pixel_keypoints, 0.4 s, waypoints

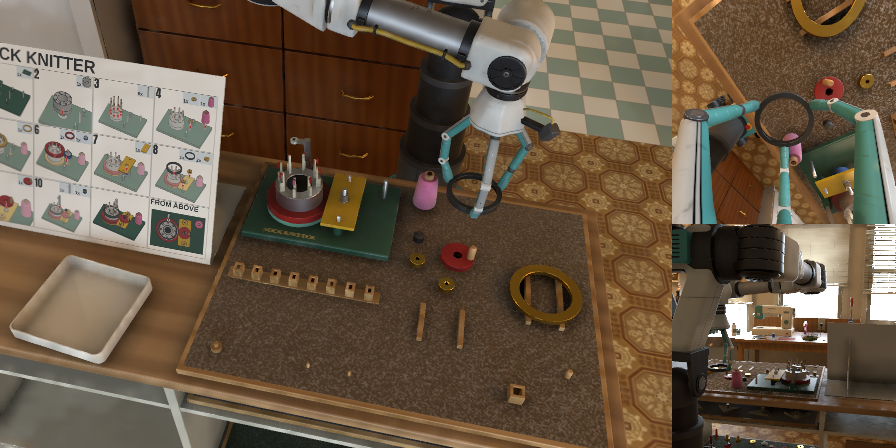R 234 -55 1029, -4 68 74, -94 22 -26, 86, tips 0 -48 199, 42 25 199, -44 26 200. Base. Camera 1583, 4 -69 -72

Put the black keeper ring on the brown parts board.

R654408543661477537615493542t500513499i482490497m519490498 B500500500
